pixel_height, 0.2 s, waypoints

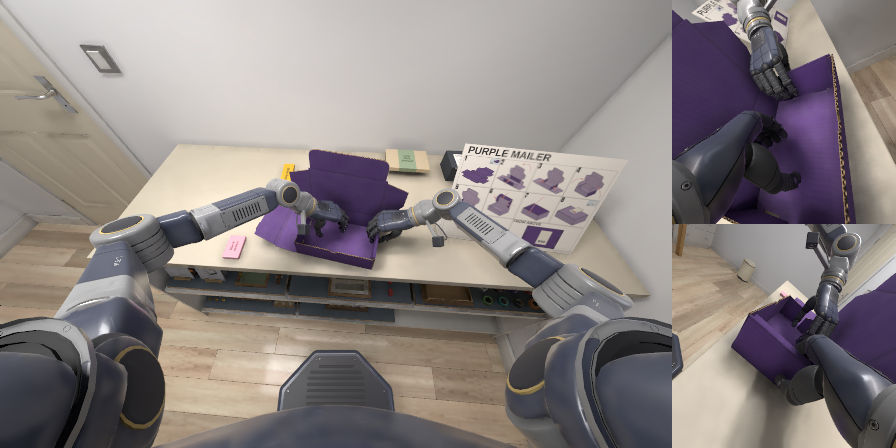R 137 625 388, -26 97 1, -96 -26 6, 4, tips 17 44 120, 20 64 126, 4 62 125, -12 61 120, -28 60 109. L -16 613 413, 2 100 1, -96 3 -28, 57, tips 15 -11 124, 21 -83 125, 4 -83 126, -12 -84 121, -27 -85 109. Base. Head 0 54. Camera 653, 0 81 59, 100 0 0

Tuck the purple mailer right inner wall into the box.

R377239027500500500496t502517492i501482494m500493497r500500500l500500500 L330225078500499500490t500495500i500506500m500506500r500506500l500505500 B500500500 E500499
